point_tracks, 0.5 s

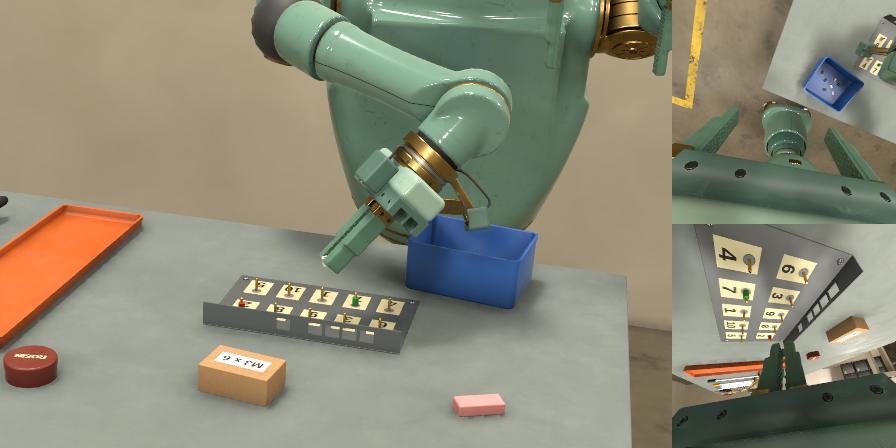R -1 35 1180, -69 72 6, 29 35 -89, 6. L 302 -184 1253, -6 93 35, -100 -7 3, 110. Camera 522, 6 -93 -35
0: (413.4, 173.4, 1.173)
1: (330.9, 251.4, 1.191)
2: (337.8, 260.5, 1.168)
10: (620.2, -50.4, 1.211)
11: (546.3, 55.1, 1.255)
12: (663.0, 62.8, 1.251)

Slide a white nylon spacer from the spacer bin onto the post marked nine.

0: (411.4, 225.3, 1.189)
1: (317.9, 288.8, 1.195)
2: (323.0, 296.3, 1.177)
10: (620.0, -50.3, 1.211)
11: (546.2, 55.3, 1.255)
12: (662.9, 63.0, 1.251)
